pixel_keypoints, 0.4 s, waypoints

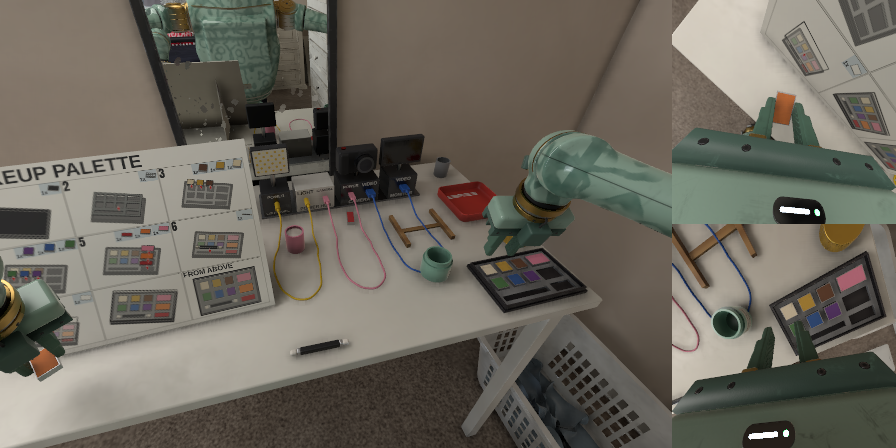R 299 43 579, 0 58 81, 100 0 0, 29. L -398 178 427, -22 63 74, 65 -47 60, 25. Base. Camera 489, 0 -78 -62

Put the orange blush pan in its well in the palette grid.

R695473500 L154642501214688484196705518 B482480447
